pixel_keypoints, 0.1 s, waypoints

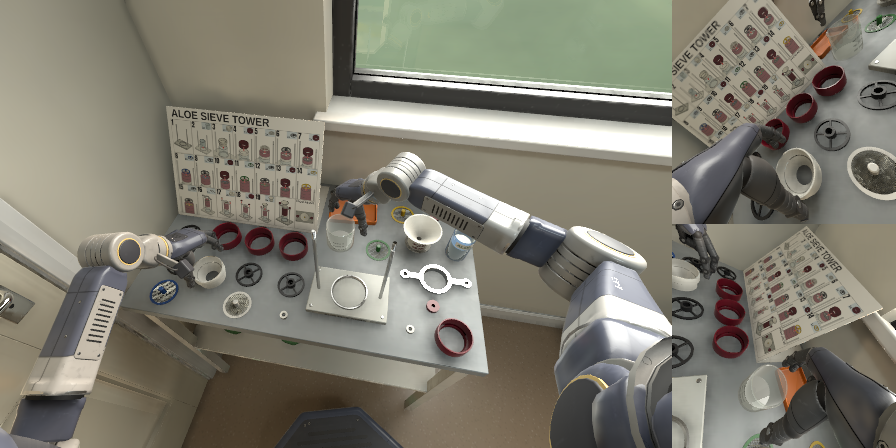R 31 -14 740, 0 62 78, -66 -59 47, 92, tips 15 -7 124, 24 100 125, 6 101 125, -10 40 66, -21 39 60. L -317 96 715, -1 62 79, -34 74 -59, 92, tips 15 6 125, 24 -100 125, 6 -100 125, -10 -40 66, -22 -39 59. Base. Head -5 52. Camera 683, 0 -62 -79

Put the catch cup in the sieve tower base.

R505442525521509528488476517t500499500i500500500m500500500r499500500l501499500 L349514501353590498382529504t500500500i500500500m500500500r500500501l500500500 B500500500 E502500
